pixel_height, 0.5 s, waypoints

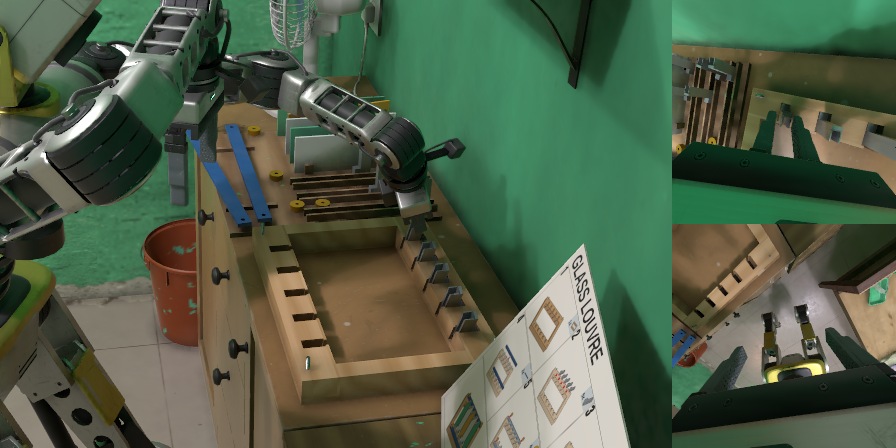R -147 615 1183, 0 100 0, -18 0 -98, 110. L 174 848 1507, 24 86 46, 21 42 -88, 23. Base. Camera 941, 2 50 87, 100 -5 0

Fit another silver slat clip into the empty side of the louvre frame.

R193172326 L423180124478499495496 B500500500
